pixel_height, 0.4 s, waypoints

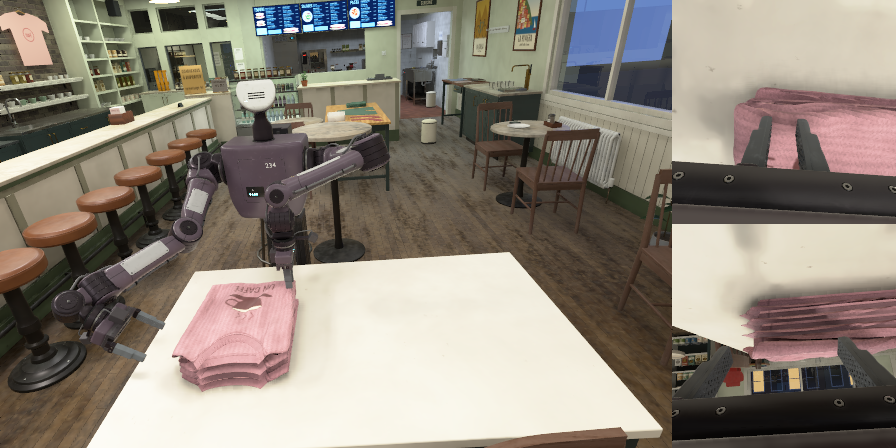R -525 653 771, 82 57 1, -1 0 100, 108. L -187 643 994, 0 100 0, 1 0 -100, 24. Base. Camera 752, -3 42 91, 100 7 0

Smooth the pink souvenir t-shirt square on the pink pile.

R150339099500500500500 L289287087501500500500 B500500500
